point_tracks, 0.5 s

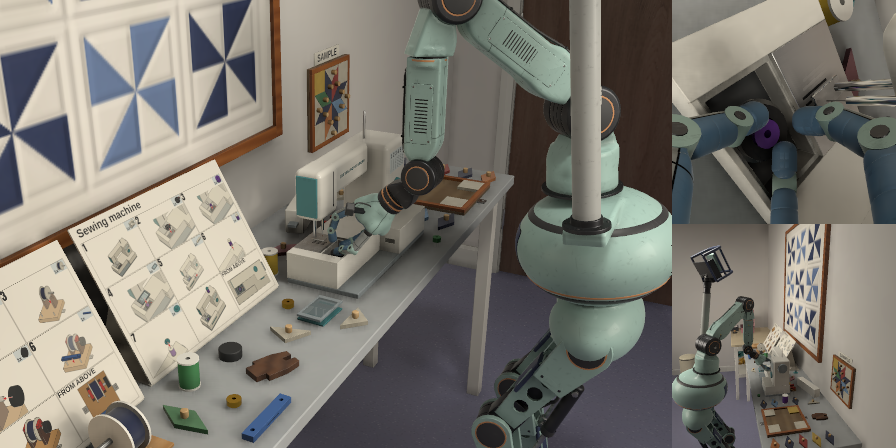R 6 41 1770, -67 56 49, -3 -68 74, 21, tips 0 -20 146, 13 8 144, -17 11 147. Base. Camera 817, 0 -92 -39
0: (376.5, 210.5, 1.711)
1: (338.2, 248.9, 1.755)
2: (337.6, 235.7, 1.785)
3: (0.000, -0.020, 0.146)
4: (0.013, 0.008, 0.144)
5: (-0.017, 0.011, 0.147)
base: (0.000, 0.000, 0.000)

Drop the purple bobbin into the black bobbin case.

0: (381.2, 206.4, 1.702)
1: (342.7, 245.7, 1.744)
2: (341.8, 231.3, 1.777)
3: (0.000, -0.022, 0.147)
4: (0.015, 0.009, 0.144)
5: (-0.020, 0.011, 0.147)
